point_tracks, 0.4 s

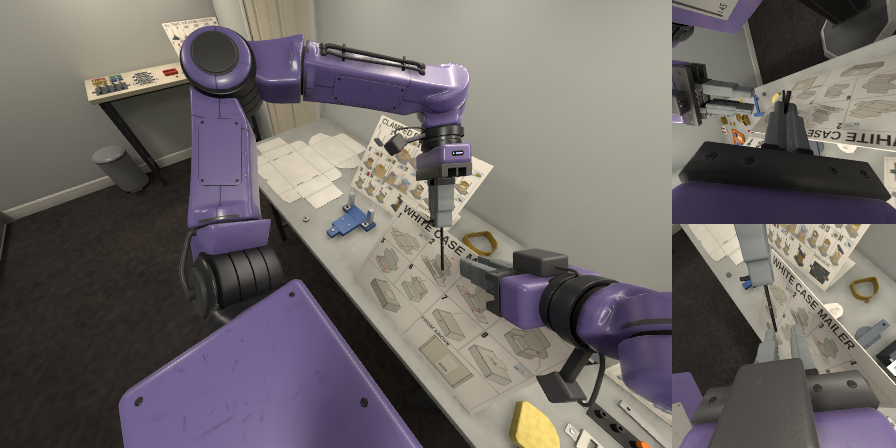R 220 67 349, -11 -10 99, 99 -12 10, 20. L 188 -7 401, 6 99 13, -7 -13 99, 4. Base. Head 52 52. Camera 673, 0 -62 -79
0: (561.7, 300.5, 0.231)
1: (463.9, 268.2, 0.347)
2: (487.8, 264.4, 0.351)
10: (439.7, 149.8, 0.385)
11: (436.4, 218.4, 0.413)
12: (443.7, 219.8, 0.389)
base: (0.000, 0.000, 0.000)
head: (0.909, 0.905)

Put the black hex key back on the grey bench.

0: (561.6, 300.0, 0.230)
1: (463.8, 267.8, 0.347)
2: (487.8, 264.1, 0.351)
10: (446.7, 149.2, 0.383)
11: (447.2, 218.2, 0.406)
12: (454.2, 219.1, 0.387)
head: (0.908, 0.905)
